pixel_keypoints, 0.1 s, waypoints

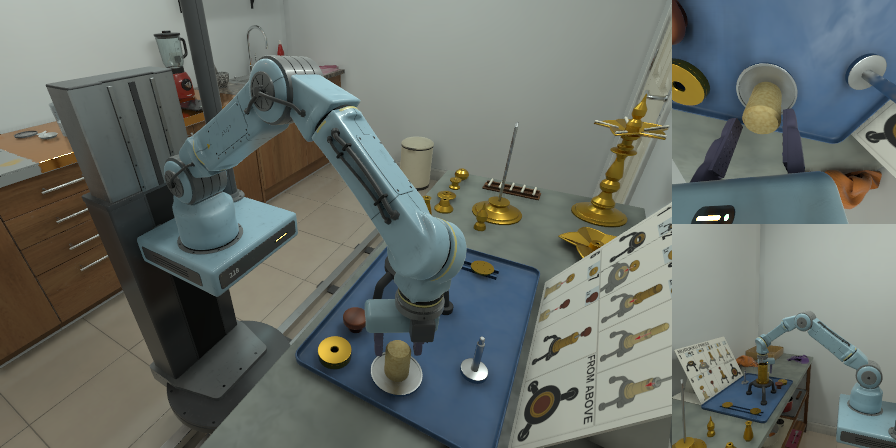R 124 195 590, 3 85 53, 100 -2 -2, 50. Base. Camera 552, -3 -85 -52

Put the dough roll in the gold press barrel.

R583600505555685504596685504 B500500500
